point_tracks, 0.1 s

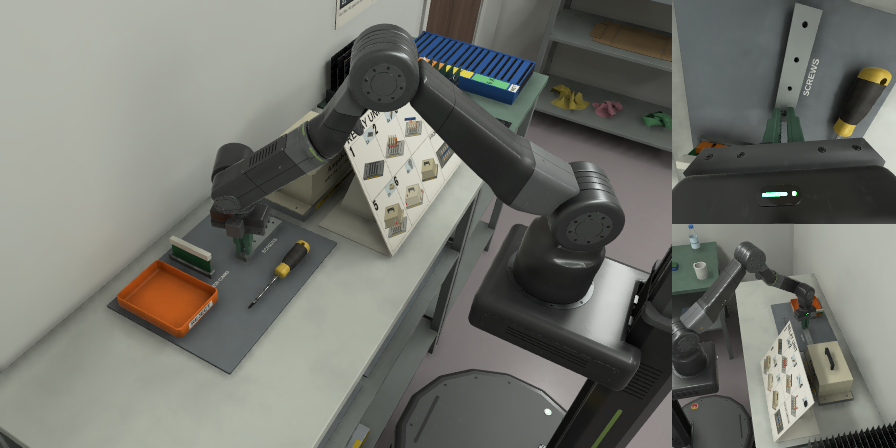R -196 49 1263, -3 69 72, 98 17 -12, 8. Base. Camera 934, 5 -74 -68
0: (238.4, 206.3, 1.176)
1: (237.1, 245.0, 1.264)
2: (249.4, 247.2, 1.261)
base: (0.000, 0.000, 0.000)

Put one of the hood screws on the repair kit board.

0: (238.5, 206.2, 1.176)
1: (234.6, 244.4, 1.265)
2: (251.9, 247.6, 1.260)
